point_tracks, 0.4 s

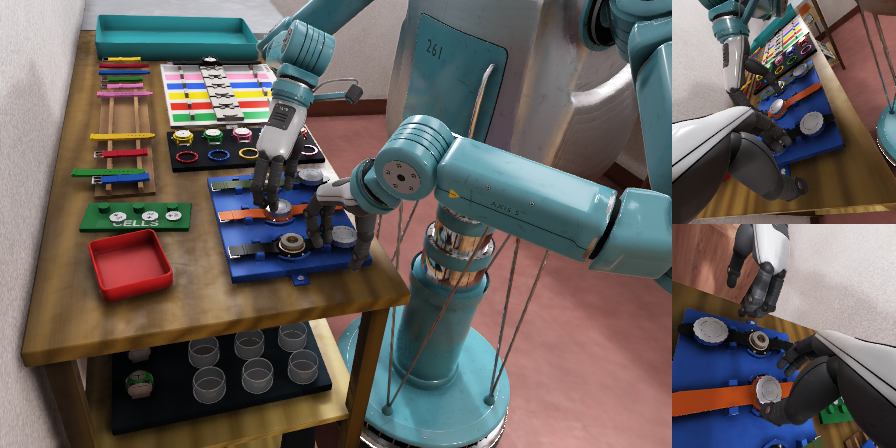R -90 -50 821, -10 81 57, -38 50 -78, 51, tips 15 14 125, 24 80 125, 6 80 126. L 3 34 720, -11 81 57, 66 49 -57, 50, tips 15 -14 125, 24 -79 125, 6 -79 126. Base. Camera 1297, 11 -81 -57
0: (281.3, 120.5, 0.752)
1: (287.9, 181.4, 0.848)
2: (267.0, 202.0, 0.793)
3: (0.015, 0.014, 0.125)
4: (0.024, 0.080, 0.125)
5: (0.006, 0.080, 0.126)
10: (348.1, 171.8, 0.652)
11: (354.6, 261.1, 0.701)
12: (321.2, 234.8, 0.740)
13: (0.015, -0.014, 0.125)
14: (0.024, -0.079, 0.125)
15: (0.006, -0.079, 0.126)
base: (0.000, 0.000, 0.000)

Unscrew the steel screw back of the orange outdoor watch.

0: (280.9, 128.4, 0.760)
1: (287.6, 188.1, 0.856)
2: (266.7, 208.7, 0.801)
4: (0.024, 0.079, 0.125)
10: (348.1, 171.7, 0.652)
11: (354.7, 261.0, 0.701)
12: (321.1, 234.7, 0.741)
13: (0.016, -0.014, 0.125)
15: (0.006, -0.079, 0.125)
